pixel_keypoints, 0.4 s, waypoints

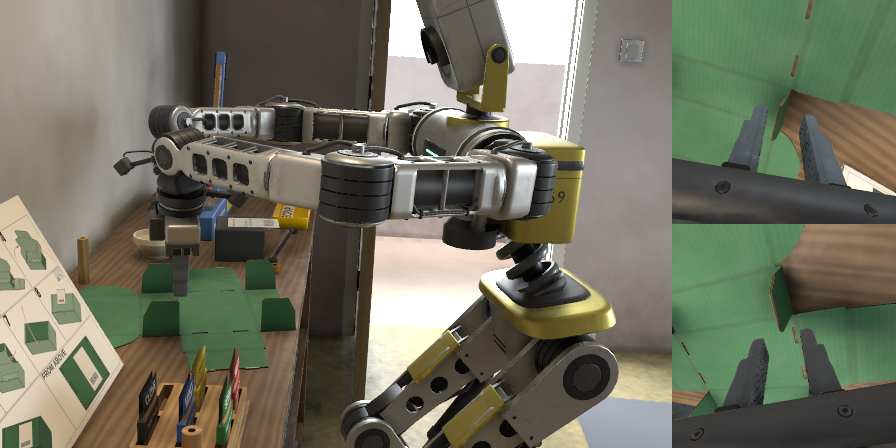R -286 32 1379, 0 100 7, -24 -7 97, 30. L -235 86 1186, -10 89 44, 22 45 -87, 30. Base. Camera 1203, 5 -96 -26

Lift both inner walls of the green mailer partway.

R365426568366524573364521567 L395519451394645450390618452 B500500500
